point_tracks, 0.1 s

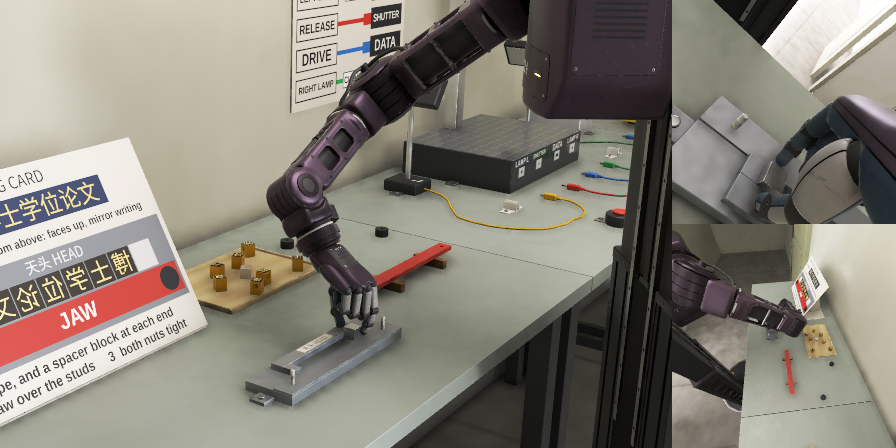R 23 142 1540, -3 95 31, 82 20 -54, 15, tips 12 20 104, 13 59 105, 6 37 61, -8 33 54, -18 32 49. Base. Camera 1448, 3 -95 -31
0: (354.0, 243.1, 1.503)
1: (341.2, 319.5, 1.550)
2: (361.4, 325.7, 1.531)
3: (0.012, 0.020, 0.104)
4: (0.013, 0.059, 0.105)
5: (0.006, 0.037, 0.061)
6: (-0.008, 0.033, 0.054)
7: (-0.018, 0.032, 0.049)
base: (0.000, 0.000, 0.000)

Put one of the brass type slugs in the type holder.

0: (354.5, 241.6, 1.502)
1: (341.6, 318.1, 1.549)
2: (361.9, 324.2, 1.530)
3: (0.013, 0.020, 0.104)
4: (0.013, 0.058, 0.105)
6: (-0.008, 0.034, 0.055)
7: (-0.018, 0.032, 0.050)
